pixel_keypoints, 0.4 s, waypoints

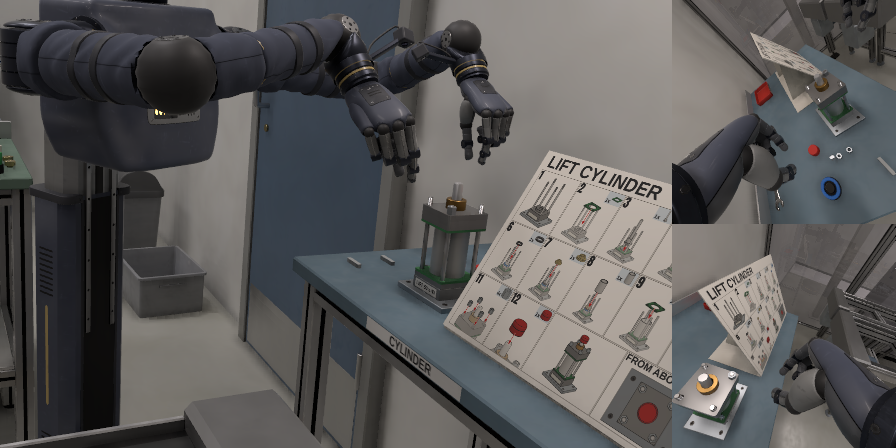R 101 -79 1122, 24 90 37, 38 26 -89, 11, tips 15 28 124, 16 65 125, 6 44 75, -10 40 66, -22 39 60. L 250 -124 1372, -8 96 26, -45 -27 85, 12, tips 15 -28 124, 15 -66 126, 7 -43 74, -10 -40 66, -22 -39 59. Base. Camera 427, 9 -96 -26

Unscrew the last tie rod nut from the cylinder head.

R590326545608435533613440536t500501500i500500500m500501499r500500500l500500501 L647291500633389500644394500t500500500i500501500m500500500r500500500l500500499 B500500500
